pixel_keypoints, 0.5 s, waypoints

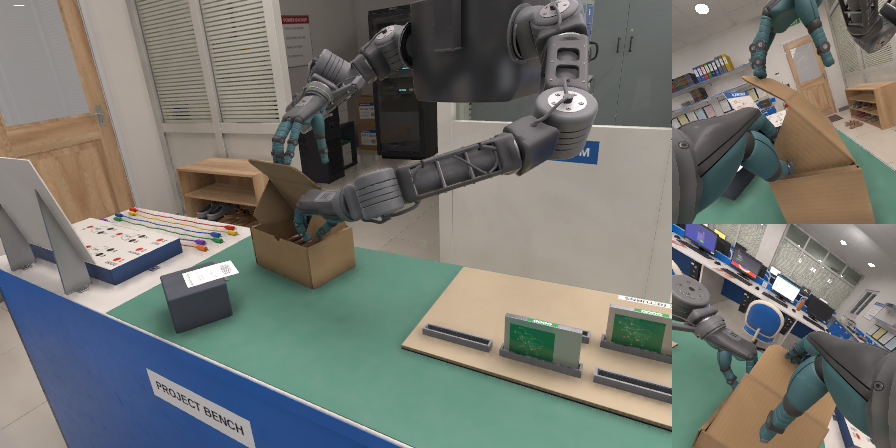R -64 -138 946, 3 99 15, -65 13 -75, 96, tips 15 -12 123, 21 106 124, 5 105 125, -12 106 122. L -43 11 920, -18 63 76, 84 50 -22, 4, tips 15 -36 125, 21 -57 126, 4 -53 126, -13 -48 122. Base. Camera 465, -10 -93 -36

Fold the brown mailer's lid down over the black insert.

R454335481481413494443430499t500500500i500500500m498502500r499501499 L489447500482510501476503500t500494499i500504499m500505497r500500500 B500500500
